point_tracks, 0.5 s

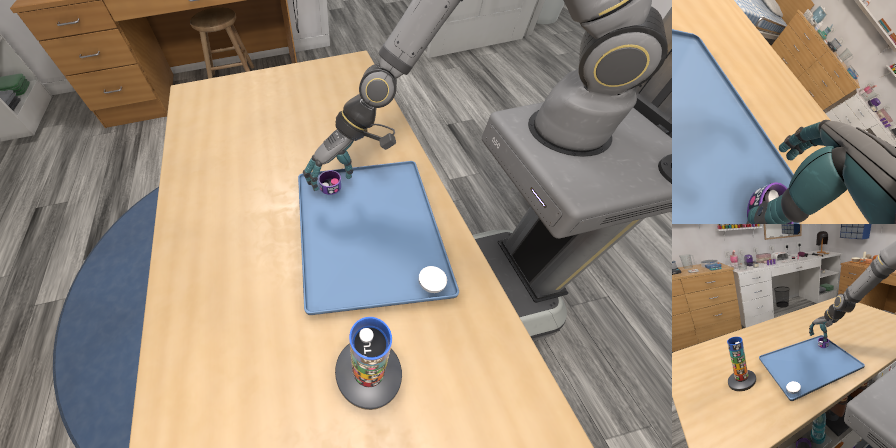R -10 -97 731, 6 58 81, -95 29 -14, 64, tips 12 1 105, 20 78 106, 6 77 105. Base. Camera 606, -6 -59 -81
0: (326.0, 134.3, 0.634)
1: (348.8, 173.2, 0.737)
2: (311.8, 183.6, 0.725)
3: (0.012, 0.001, 0.105)
4: (0.020, 0.078, 0.106)
5: (0.006, 0.077, 0.105)
base: (0.000, 0.000, 0.000)

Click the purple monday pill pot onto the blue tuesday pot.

0: (324.3, 127.7, 0.667)
1: (346.3, 166.0, 0.769)
2: (310.9, 175.6, 0.758)
3: (0.013, 0.001, 0.105)
5: (0.006, 0.078, 0.105)
